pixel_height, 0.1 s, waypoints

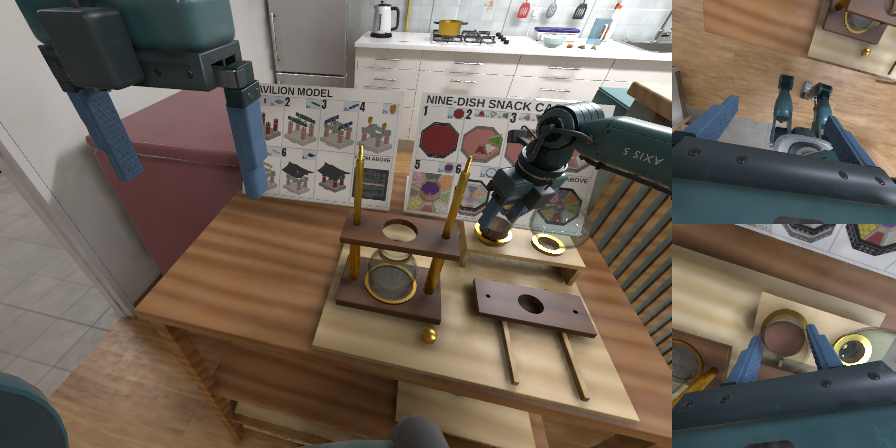R 322 373 463, -6 98 20, 96 0 28, 55. L -123 127 219, 0 100 0, 97 0 -23, 110. Base. Camera 493, 0 64 77, 100 0 0

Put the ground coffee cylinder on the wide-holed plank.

R500195175500501501494 L187171366 B500500500
